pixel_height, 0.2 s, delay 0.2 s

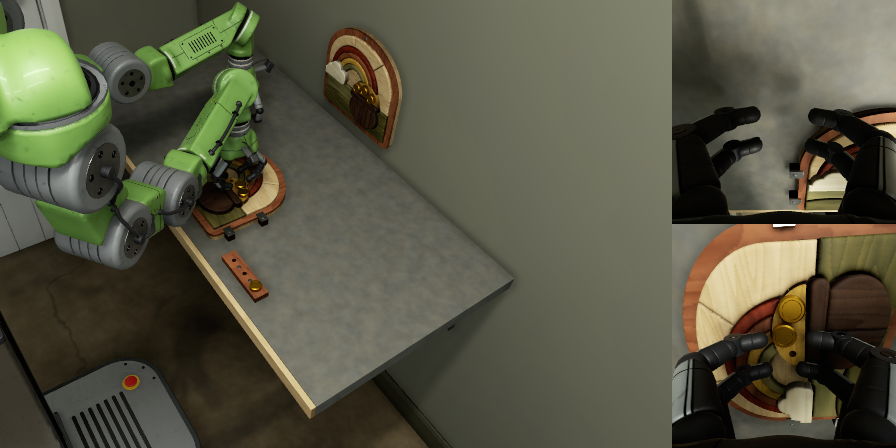R -132 954 1032, 0 100 0, -81 0 -58, 35, tips 18 -22 130, 18 29 130, -18 20 130, -18 -20 130. L -145 930 1250, 0 100 0, 57 0 -82, 45, tips 18 30 131, 18 -30 130, -18 -31 130, -18 31 130. Base. Camera 984, 8 72 69, 99 -10 0

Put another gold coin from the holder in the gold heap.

R236179033500500500501t500500500i500501502m500501500r500499500 L240115054500500500500t500500500i500500500m500500500r500500500 B500500500
